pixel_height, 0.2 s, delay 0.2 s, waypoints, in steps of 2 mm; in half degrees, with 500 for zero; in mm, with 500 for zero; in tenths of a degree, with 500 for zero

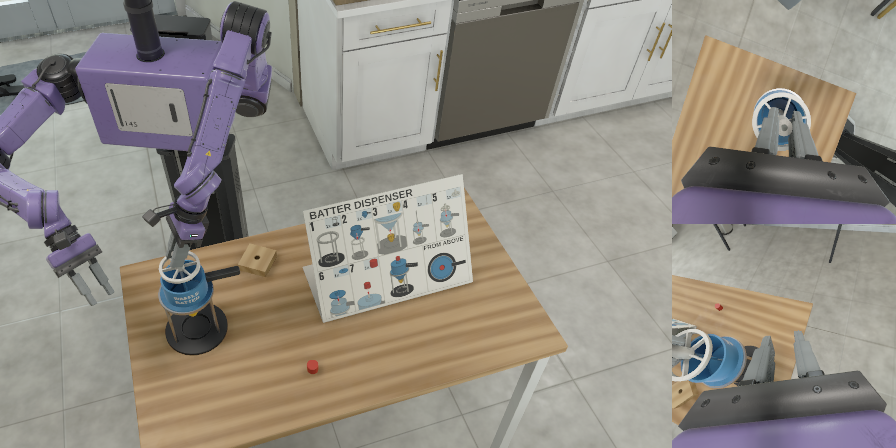R -495 1086 799, 50 68 -53, -72 -1 -69, 30. L -355 1088 901, -36 91 -19, -46 1 89, 19. Base. Camera 2132, 0 74 68, 100 0 0

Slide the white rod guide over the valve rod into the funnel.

R099293524500500500499 L179274490500499500481 B500500500
